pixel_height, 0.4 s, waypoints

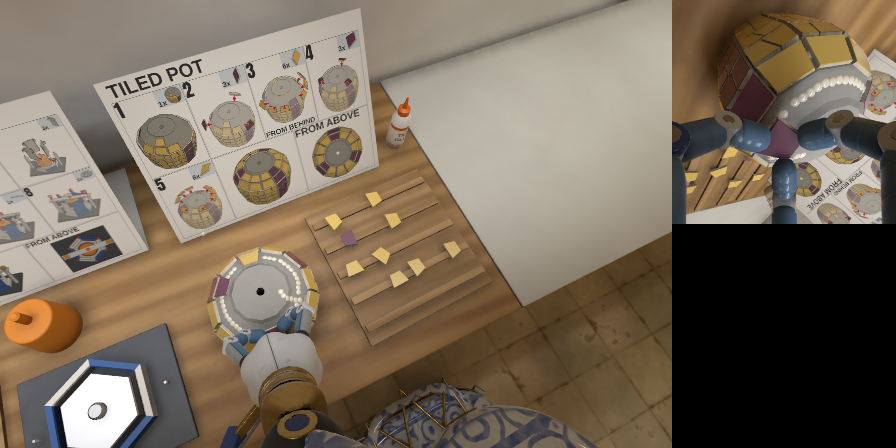R -55 566 83, -20 84 51, -37 -54 75, 22, tips 0 -19 132, 17 9 133, -17 10 133. Base. Camera 713, 5 91 40, 100 -5 0

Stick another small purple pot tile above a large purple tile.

R273331140500500500485t500504497i492496495m508496495 B500500500
